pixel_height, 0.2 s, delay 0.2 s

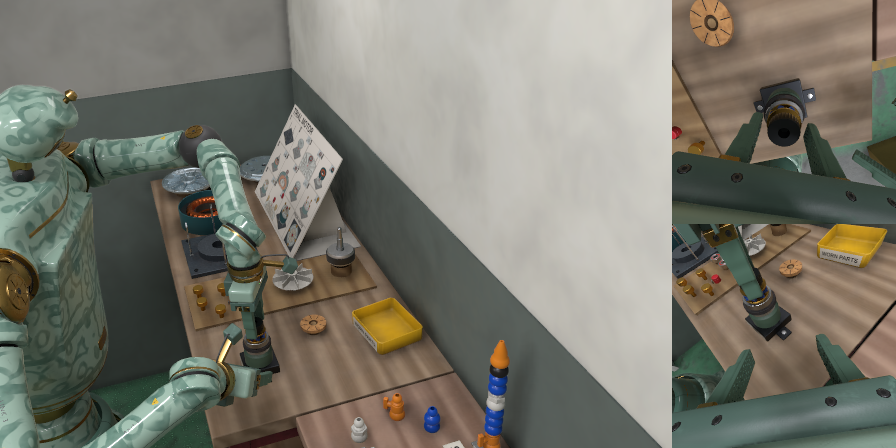R -208 880 969, 24 60 76, 96 -1 -29, 74. L -202 860 1093, 2 100 1, -14 1 -99, 50. Camera 973, -2 50 86, 100 4 0

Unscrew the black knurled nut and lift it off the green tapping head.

R245373093 L255322114500500500460
